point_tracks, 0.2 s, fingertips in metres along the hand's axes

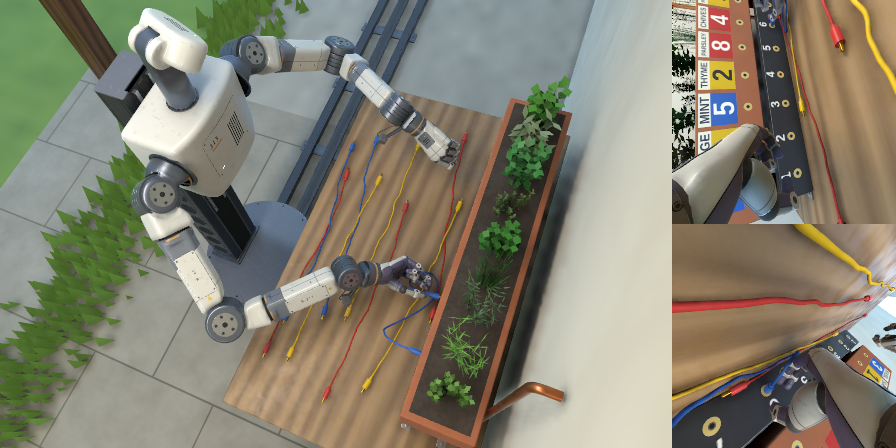R 233 173 1409, 88 46 -14, 38 -48 79, 26, tips 15 26 124, 23 67 125, 7 68 125, -10 40 66, -21 39 59. L 337 -205 1537, 78 6 63, -29 -85 43, 16, tips 17 -25 107, 17 -69 108, 6 -43 74, -10 -40 66, -21 -39 60. Base. Camera 1422, -10 -42 -90
0: (382.8, 267.1, 1.426)
1: (420.9, 293.5, 1.390)
2: (425.2, 283.4, 1.427)
3 thumb: (0.015, 0.026, 0.124)
4 index: (0.023, 0.067, 0.125)
5 middle: (0.007, 0.068, 0.125)
6 ring: (-0.010, 0.040, 0.066)
7 little: (-0.021, 0.039, 0.059)
10: (423.9, 146.1, 1.462)
11: (449.4, 147.3, 1.545)
12: (454.1, 157.1, 1.529)
13 thumb: (0.017, -0.025, 0.107)
14 index: (0.017, -0.069, 0.108)
15 middle: (0.006, -0.043, 0.074)
16 ring: (-0.010, -0.040, 0.066)
17 little: (-0.021, -0.039, 0.060)
base: (0.000, 0.000, 0.000)

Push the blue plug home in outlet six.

0: (383.7, 268.8, 1.435)
1: (421.8, 294.5, 1.402)
2: (425.6, 285.5, 1.434)
3 thumb: (0.015, 0.029, 0.124)
4 index: (0.023, 0.063, 0.125)
5 middle: (0.007, 0.063, 0.125)
6 ring: (-0.010, 0.040, 0.065)
10: (423.8, 146.0, 1.461)
11: (449.2, 147.2, 1.545)
12: (454.0, 157.1, 1.529)
14 index: (0.017, -0.068, 0.108)
15 middle: (0.006, -0.043, 0.075)
16 ring: (-0.010, -0.040, 0.065)
